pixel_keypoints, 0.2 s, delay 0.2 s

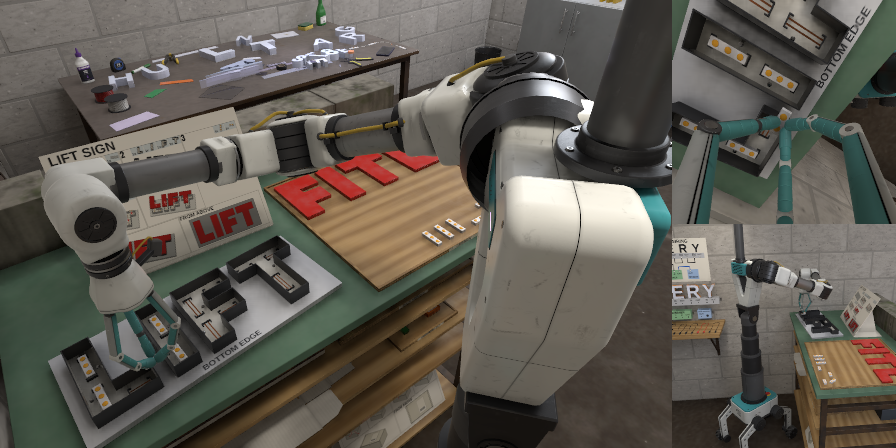R -299 218 739, 4 80 60, 65 43 -62, 4, tips 0 -12 199, 5 5 197, -5 5 197. Base. Camera 1549, -3 -80 -60

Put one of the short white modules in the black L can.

R273644484296712483301723487t500506498i496496498m504495498 B500500500
